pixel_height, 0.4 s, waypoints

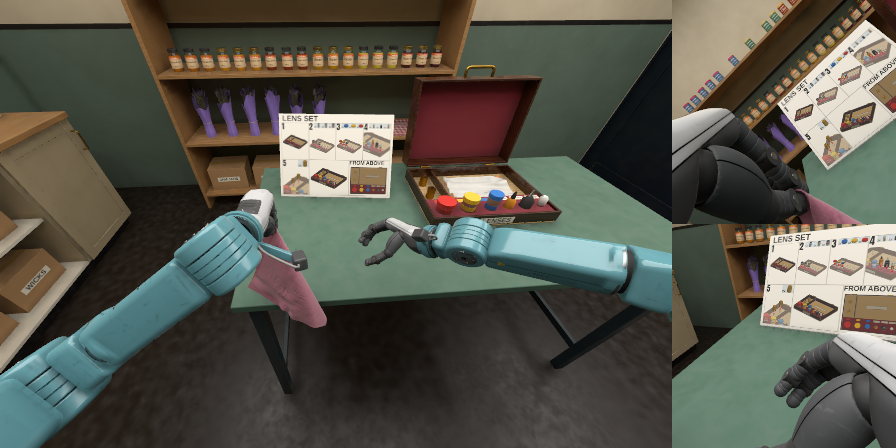R 74 451 408, -73 68 -6, -9 0 100, 50, tips 15 15 124, 21 79 125, 4 80 125. L -131 343 375, -4 88 46, 7 47 -88, 0, tips 16 -41 125, 23 -48 125, 5 -47 126. Base. Head -5 42. Camera 594, 0 67 74, 100 0 0

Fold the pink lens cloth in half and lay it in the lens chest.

R362252141499500513501t500500500i500500500m500500500 L267203300486499499500t502480492i496512495m500506497 B500500500 E501500
